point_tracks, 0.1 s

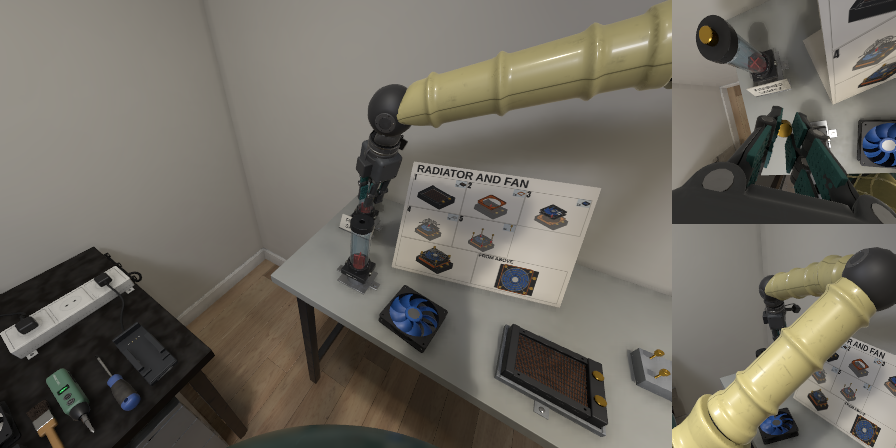R 87 -72 666, -6 57 82, 45 75 -49, 16. Base. Camera 588, 0 -77 -64
0: (379.0, 157.6, 0.567)
1: (366.2, 189.4, 0.675)
2: (373.4, 199.4, 0.657)
base: (0.000, 0.000, 0.000)

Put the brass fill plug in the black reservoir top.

0: (378.4, 150.3, 0.549)
1: (366.2, 189.6, 0.647)
2: (372.9, 193.6, 0.639)
